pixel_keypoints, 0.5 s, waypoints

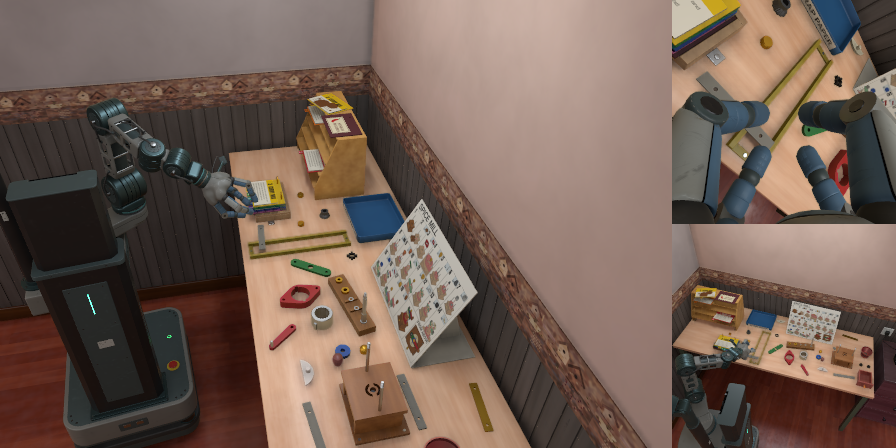R -286 -57 1755, 72 48 50, 28 46 -84, 43, tips 0 -31 158, 31 0 158, 0 31 157, -31 0 157. Base. Camera 1184, 1 -79 -61

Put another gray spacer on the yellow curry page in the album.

R380444500410465503412479498t500501500i500500500m500500500r500500500 B343497521
